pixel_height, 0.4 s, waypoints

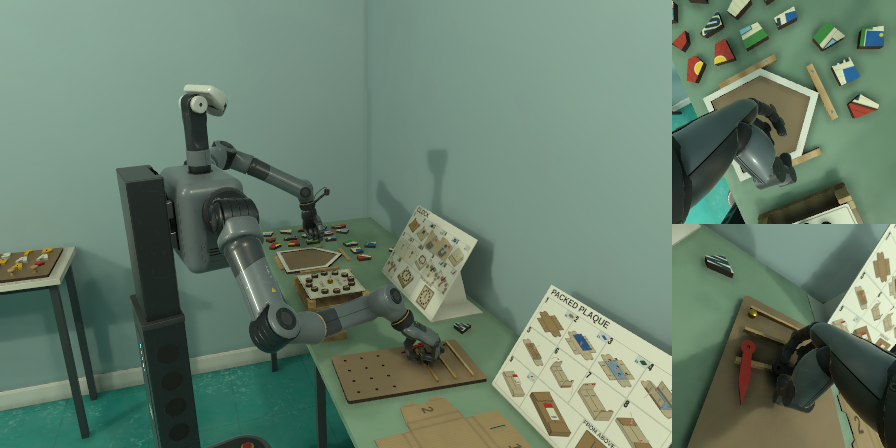R 230 818 1218, 1 100 0, 99 -1 -13, 9, tips 17 28 107, 25 64 108, 6 44 75, -13 40 66. L -73 722 1950, 41 71 -58, 27 -70 -66, 14, tips 17 -25 107, 26 -68 109, 6 -44 74, -13 -40 67. Base. Camera 830, -1 32 95, 100 2 0

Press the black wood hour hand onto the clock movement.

R423360012500500500493t500505500i500496501m500500500r500500500 L320238108500500500499t500500500i500501500m500500500r500500500 B500500500
